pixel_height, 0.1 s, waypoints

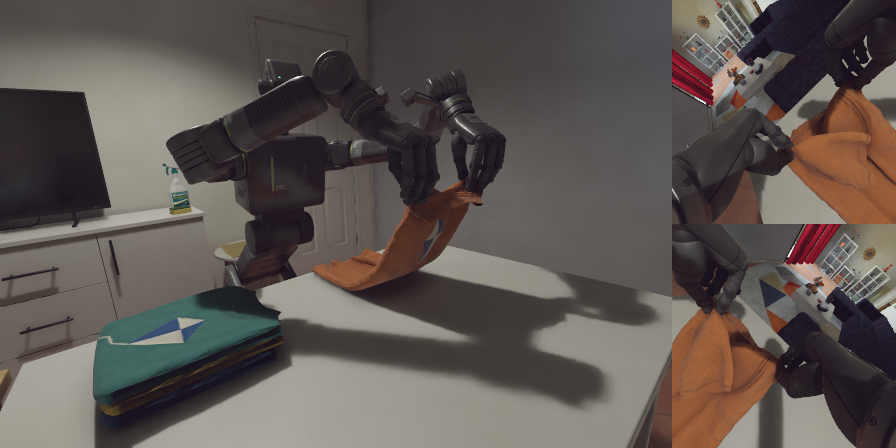R 119 71 480, 9 100 2, 78 -6 -62, 0, tips 18 45 122, 22 61 127, 3 57 125, -13 50 122, -28 52 109. L 250 71 571, -6 100 -7, -35 5 94, 0, tips 16 -38 124, 22 -52 126, 9 -53 127, -13 -47 122, -28 -49 109. Base. Camera 293, -1 22 97, 100 7 0

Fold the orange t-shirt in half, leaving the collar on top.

R425190230503501501500t503530482i498475489m501488494r500500500l500500500 L483179230502500501500t505461478i496524488m496513492r500501500l500500500 B500500500
